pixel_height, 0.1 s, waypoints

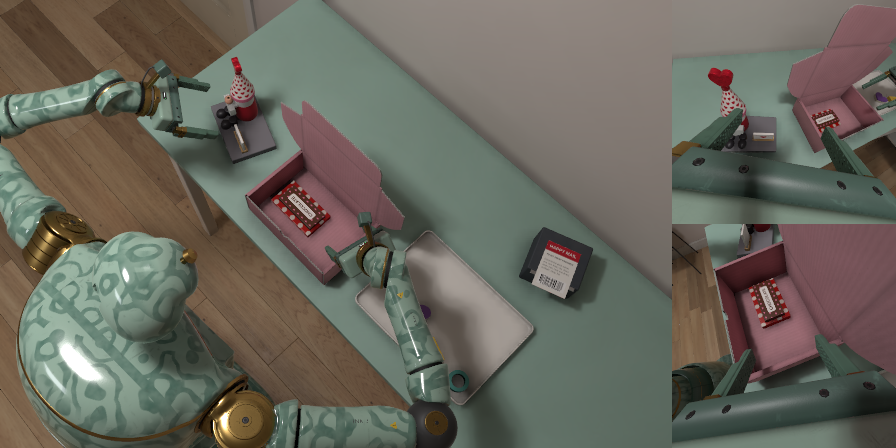R 39 1323 501, -34 75 57, 84 -2 54, 84. L -265 1204 753, 80 58 18, 22 1 -98, 110. Base. Camera 1439, 1 93 38, 100 -1 0

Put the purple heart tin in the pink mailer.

R382283098511522505500 L207109236499500499500 B500500500
